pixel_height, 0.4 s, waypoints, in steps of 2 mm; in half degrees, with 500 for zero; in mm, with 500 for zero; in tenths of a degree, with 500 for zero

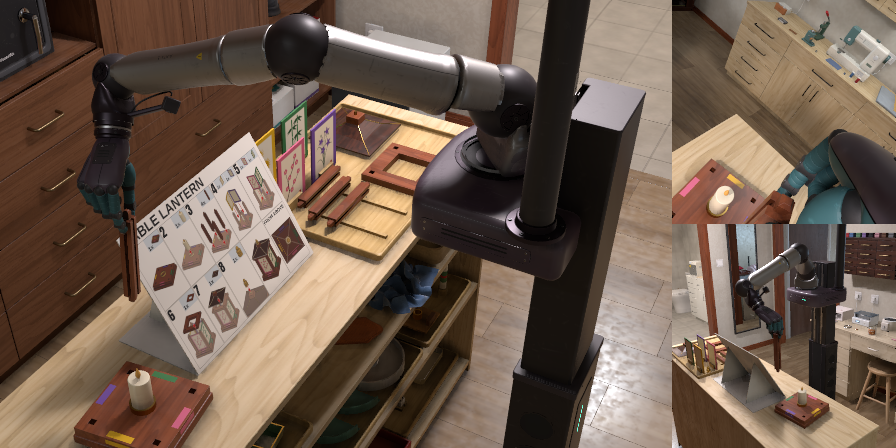R -347 937 1260, 12 99 -9, -23 -6 -97, 9, tips 15 30 125, 15 61 126, 6 46 63, -10 43 56, -22 42 51. Base. Camera 2148, 0 60 80, 100 0 0

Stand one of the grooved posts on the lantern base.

R109275559500504500491t501516496i502485495m500500500r500500500l501500500 B500500500
